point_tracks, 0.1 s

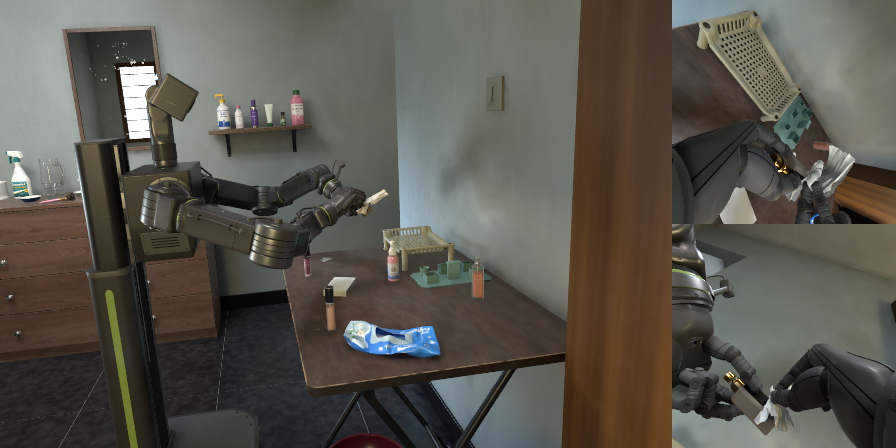R 79 -64 1461, 79 14 59, 27 -95 -13, 0, tips 13 33 105, 14 45 106, 5 36 58, -8 35 51, -18 34 46. L 79 -52 1502, 40 25 -88, -61 -64 -47, 14, tips 14 -24 104, 20 -51 106, 6 -51 105, -9 -36 47, -18 -35 43. Base. Camera 1252, -6 -97 -22
0: (329.2, 193.4, 1.390)
1: (361.6, 204.1, 1.463)
2: (363.6, 197.4, 1.460)
3: (0.013, 0.033, 0.105)
4: (0.014, 0.045, 0.106)
5: (0.005, 0.036, 0.058)
6: (-0.008, 0.035, 0.051)
7: (-0.018, 0.034, 0.046)
10: (344.7, 196.9, 1.608)
11: (358.4, 201.6, 1.494)
12: (365.2, 209.2, 1.510)
13: (0.014, -0.024, 0.104)
14: (0.020, -0.051, 0.106)
15: (0.006, -0.051, 0.105)
16: (-0.009, -0.036, 0.047)
17: (-0.018, -0.035, 0.043)
base: (0.000, 0.000, 0.000)

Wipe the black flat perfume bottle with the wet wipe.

0: (325.3, 196.4, 1.392)
1: (357.9, 207.0, 1.464)
2: (359.9, 200.3, 1.462)
3: (0.013, 0.041, 0.103)
4: (0.015, 0.037, 0.104)
10: (344.6, 196.8, 1.607)
11: (359.7, 203.0, 1.497)
12: (363.6, 207.4, 1.506)
13: (0.015, -0.042, 0.098)
14: (0.018, -0.043, 0.102)
15: (0.005, -0.041, 0.100)
17: (-0.018, -0.034, 0.044)
